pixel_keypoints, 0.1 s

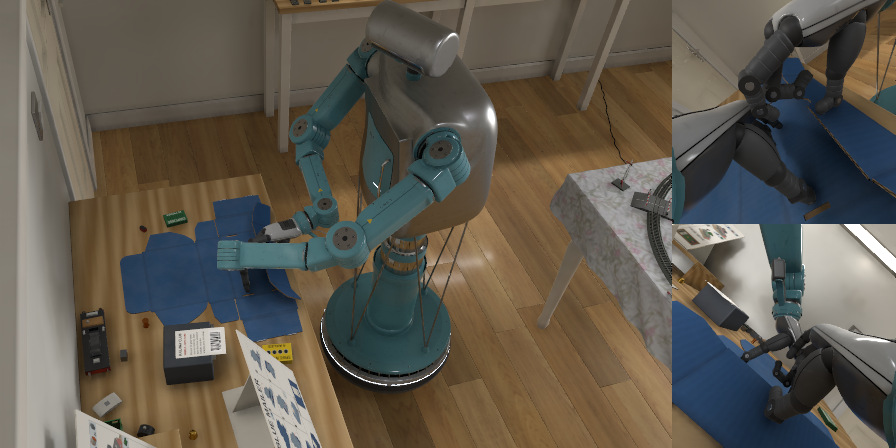R -209 89 1852, -64 71 30, -63 -25 -74, 32, tips 14 14 109, 16 80 110, 6 43 74. L -252 126 1876, 8 66 75, 32 70 -64, 72, tips 15 14 122, 15 -103 125, 6 -44 74. Base. Camera 1453, 7 -70 -71

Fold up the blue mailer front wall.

R445507505425557506410550503t505492504i500500500m500500500 L397534506410592508404561503t498493501i499513502m500500500
